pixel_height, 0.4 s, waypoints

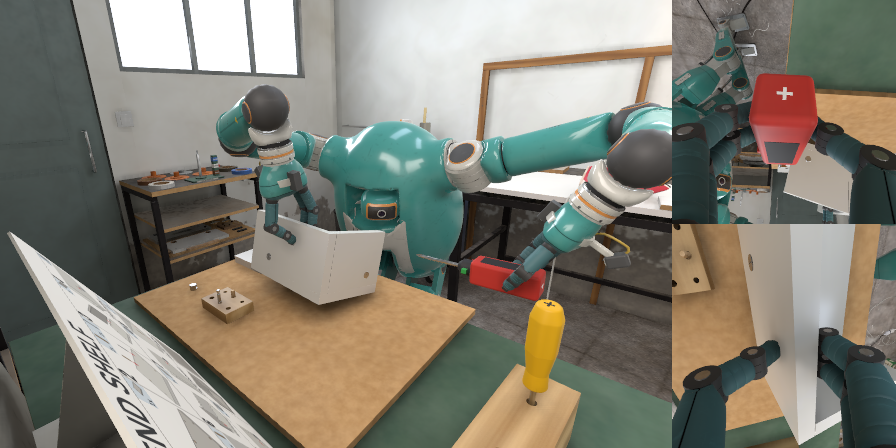R -83 234 625, 12 98 13, 71 -18 68, 11, tips 0 -10 142, 12 18 148, -12 18 148. L 285 275 518, -39 86 35, -66 0 -75, 35, tips 0 25 144, 12 -27 146, -12 -27 146. Base. Camera 391, -1 32 95, 100 3 0

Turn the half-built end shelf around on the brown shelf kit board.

R299226172500544498489t500520490i500471485m500470484 L543274117500500500485t500469487i500526491m500527490
